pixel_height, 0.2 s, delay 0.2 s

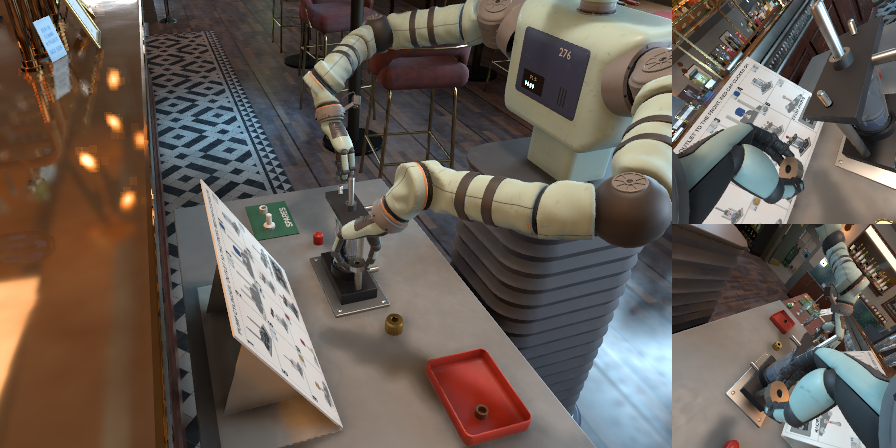R 22 551 1012, 0 100 0, 32 0 -95, 22, tips 12 22 104, 20 56 105, 5 57 105. L 45 579 727, 1 100 0, 99 -1 -17, 22, tips 12 -21 104, 20 -56 105, 5 -56 105. Base. Camera 750, 1 56 83, 100 -1 0

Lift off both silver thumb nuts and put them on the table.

R342200108500526500485t502518495i499492498m500489496 L354307069500503501485t502481494i498509498m499509496 B500500500
